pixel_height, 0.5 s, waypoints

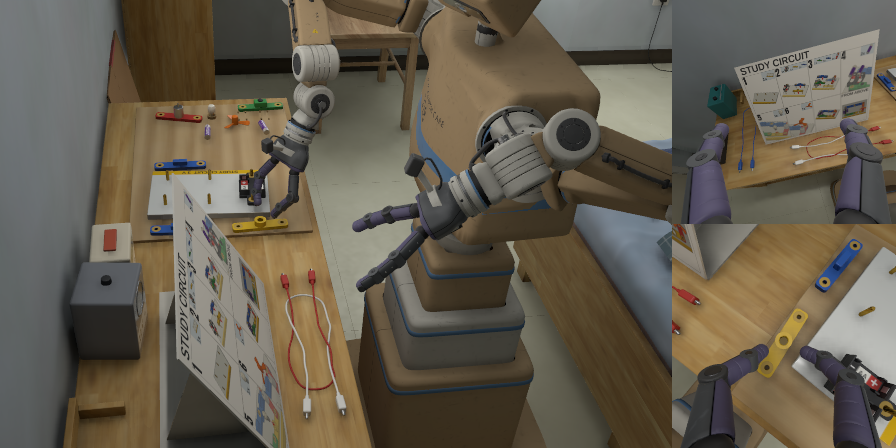R -87 961 1319, -36 87 -34, -68 0 73, 36, tips 0 -26 146, 0 26 147. L 76 690 848, -81 58 -8, -1 12 99, 126, tips 0 75 146, 0 -74 147. Base. Camera 1016, 3 60 80, 100 -5 0

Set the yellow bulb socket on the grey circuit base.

R265206051500500500483t500504500i500493499 L363251327 B500500500
